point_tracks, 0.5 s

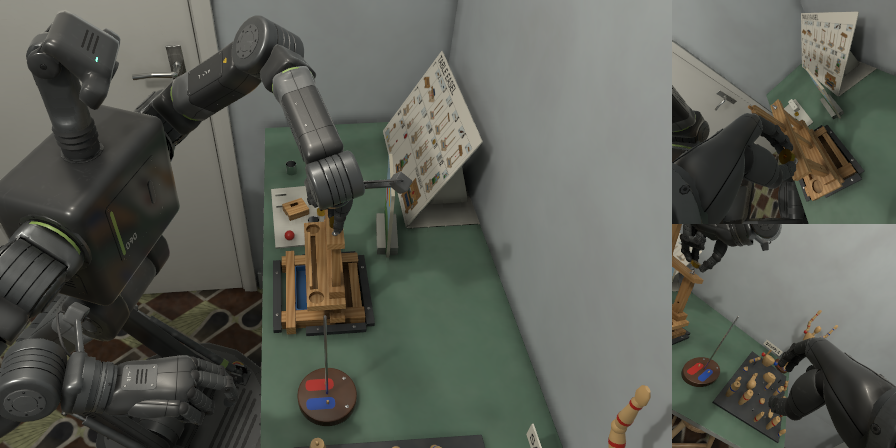R -176 242 765, 42 60 68, 89 -40 -20, 46, tips 15 16 124, 24 77 125, 6 77 125, -10 40 66, -21 39 59. L 2 -6 1016, -3 68 73, 7 73 -68, 16, tips 16 -31 124, 24 -61 126, 7 -64 124, -10 -43 56, -22 -42 51. Base. Camera 1021, 0 -71 -71
0: (149.0, 363.0, 0.684)
1: (185.6, 408.7, 0.772)
2: (226.7, 392.4, 0.759)
3: (0.015, 0.016, 0.124)
4: (0.024, 0.077, 0.125)
5: (0.006, 0.077, 0.125)
6: (-0.010, 0.040, 0.066)
7: (-0.021, 0.039, 0.059)
10: (337.8, 169.7, 0.928)
11: (336.6, 227.0, 1.003)
12: (335.2, 212.5, 1.028)
13: (0.016, -0.031, 0.124)
14: (0.024, -0.061, 0.126)
15: (0.007, -0.064, 0.124)
16: (-0.010, -0.043, 0.056)
17: (-0.022, -0.042, 0.051)
base: (0.000, 0.000, 0.000)

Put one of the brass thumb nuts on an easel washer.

0: (148.7, 362.8, 0.684)
1: (185.5, 408.6, 0.772)
2: (226.4, 392.3, 0.759)
10: (332.5, 174.4, 0.935)
11: (335.5, 228.2, 1.015)
12: (334.8, 219.6, 1.030)
13: (0.018, -0.039, 0.122)
14: (0.023, -0.052, 0.123)
17: (-0.021, -0.042, 0.051)
